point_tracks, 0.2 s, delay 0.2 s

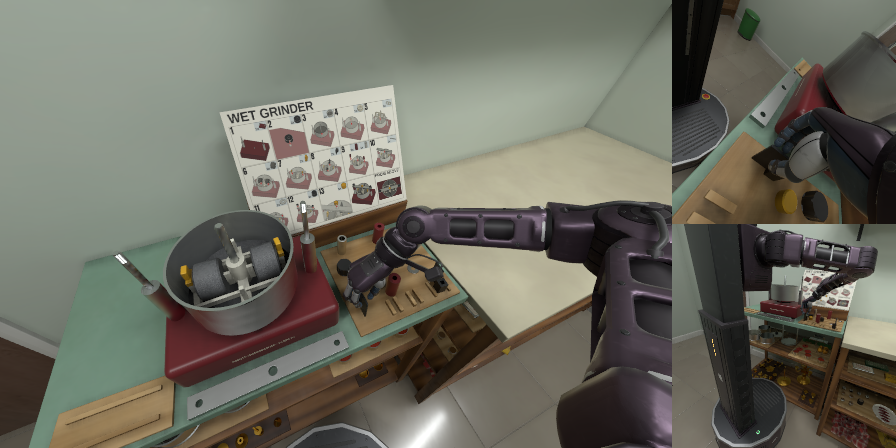R 60 158 549, 0 70 72, -93 27 -26, 17, tips 12 25 105, 20 54 105, 5 54 105, -8 34 55, -18 33 50. Base. Head -8 46. Camera 1390, 0 -69 -72
0: (368.4, 264.4, 0.463)
1: (371.0, 294.1, 0.554)
2: (355.5, 300.1, 0.544)
3: (0.012, 0.025, 0.105)
4: (0.020, 0.054, 0.105)
5: (0.005, 0.054, 0.105)
6: (-0.008, 0.034, 0.055)
7: (-0.018, 0.033, 0.050)
base: (0.000, 0.000, 0.000)
head: (-0.138, 0.803)

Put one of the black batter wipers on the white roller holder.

0: (368.0, 265.4, 0.465)
1: (368.6, 295.6, 0.555)
2: (357.4, 300.0, 0.548)
3: (0.012, 0.031, 0.105)
4: (0.020, 0.049, 0.105)
5: (0.005, 0.049, 0.105)
